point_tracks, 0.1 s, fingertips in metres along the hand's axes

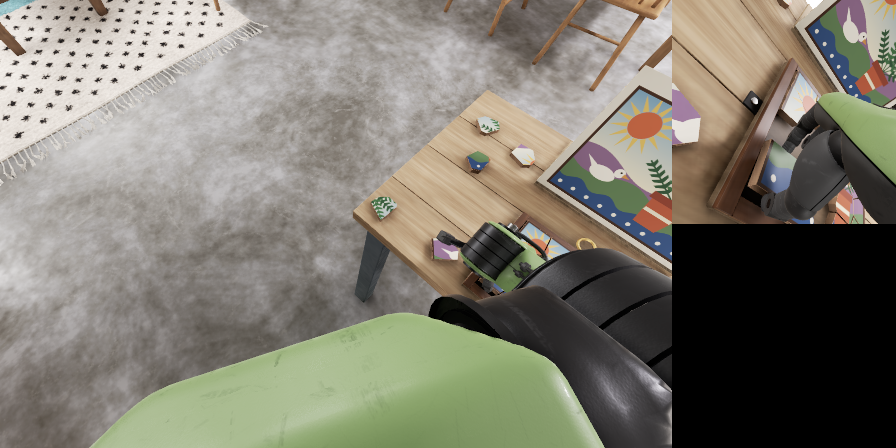R 331 108 668, 16 68 71, 76 -54 35, 31, tips 15 15 124, 15 78 125, 6 44 63, -10 42 56. Base. Head -17 64. Camera 680, 0 -43 -90
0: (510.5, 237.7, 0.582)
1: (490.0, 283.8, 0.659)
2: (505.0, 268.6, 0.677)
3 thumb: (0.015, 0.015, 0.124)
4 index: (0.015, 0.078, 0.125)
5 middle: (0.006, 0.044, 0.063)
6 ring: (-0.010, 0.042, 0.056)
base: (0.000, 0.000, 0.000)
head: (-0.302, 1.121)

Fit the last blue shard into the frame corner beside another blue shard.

0: (509.6, 238.3, 0.582)
1: (491.5, 281.9, 0.661)
2: (502.0, 271.3, 0.674)
3 thumb: (0.016, 0.027, 0.123)
4 index: (0.016, 0.066, 0.124)
head: (-0.303, 1.121)
